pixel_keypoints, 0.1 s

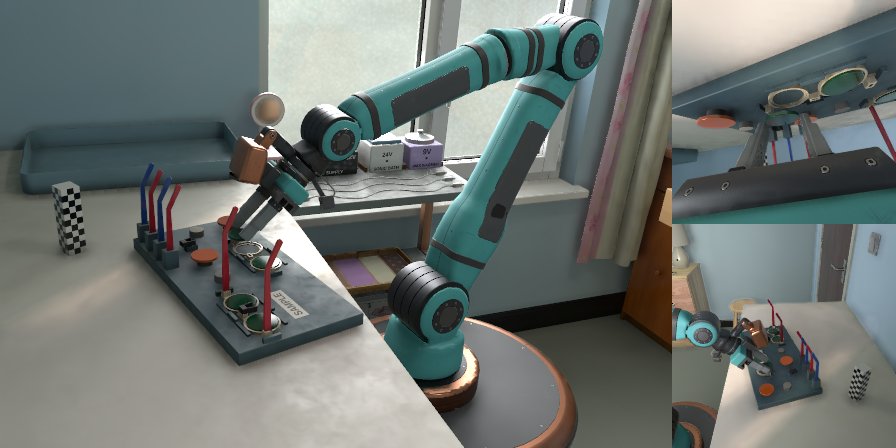R -162 5 1164, -68 73 -2, 43 38 -82, 43. Camera 539, 4 -91 -40

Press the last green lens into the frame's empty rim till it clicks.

R460437497408504495419523499
